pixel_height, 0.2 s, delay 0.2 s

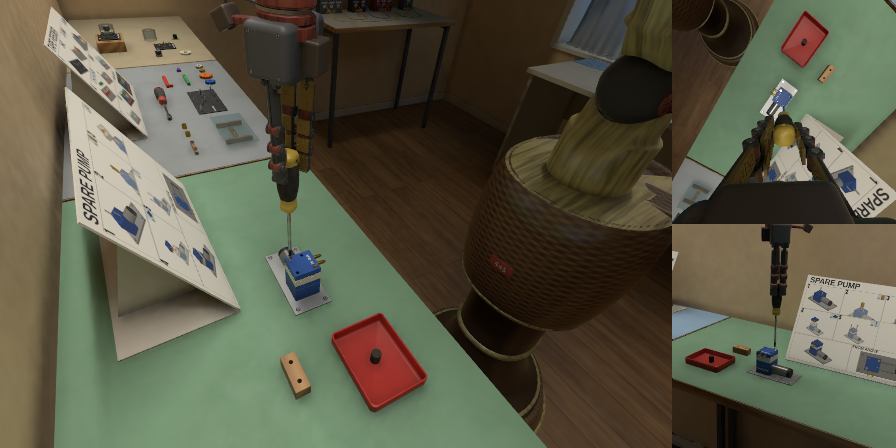R -50 263 427, -2 100 0, -40 0 -92, 31. Camera 533, 4 66 75, 100 -6 0

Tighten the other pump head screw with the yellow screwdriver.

R285160272500469500470
